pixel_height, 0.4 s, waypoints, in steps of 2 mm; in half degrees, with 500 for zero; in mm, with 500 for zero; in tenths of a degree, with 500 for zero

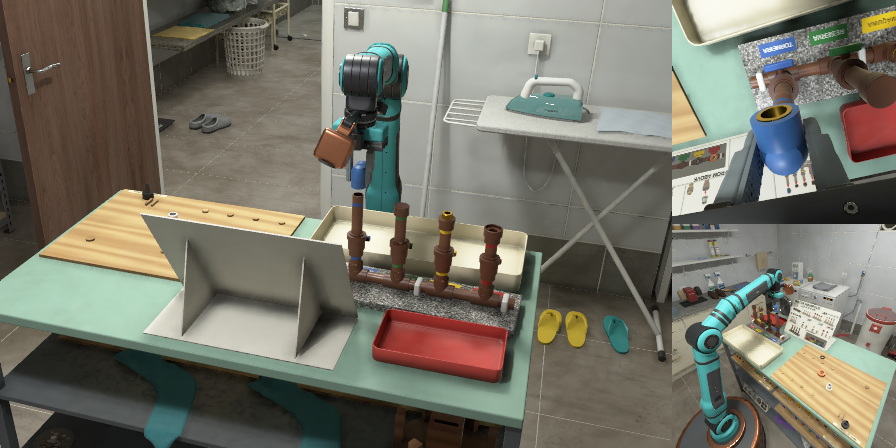R 61 664 1524, 0 100 0, 94 0 -33, 33. Base. Camera 1811, 1 46 89, 100 -2 0

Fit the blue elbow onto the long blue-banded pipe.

R357181567500500500468 B500500500
